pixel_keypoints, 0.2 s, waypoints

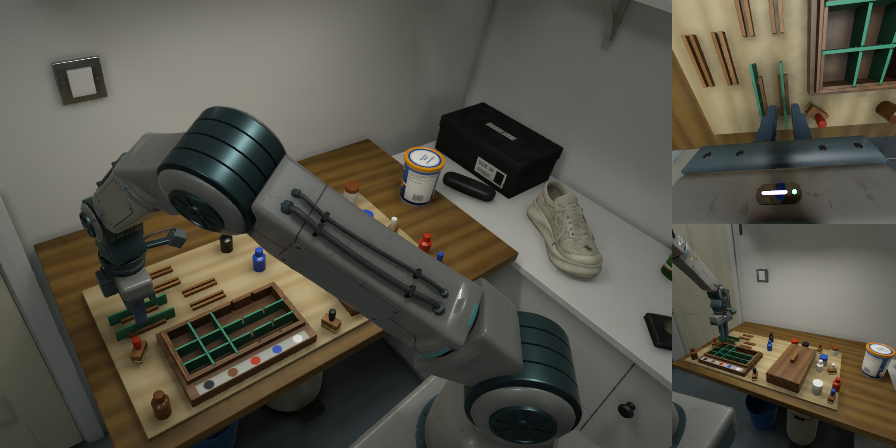R -348 154 890, -9 75 65, 58 57 -58, 19. Base. Camera 787, 9 -75 -65

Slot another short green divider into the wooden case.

R293571515301630512307650516 B500500500
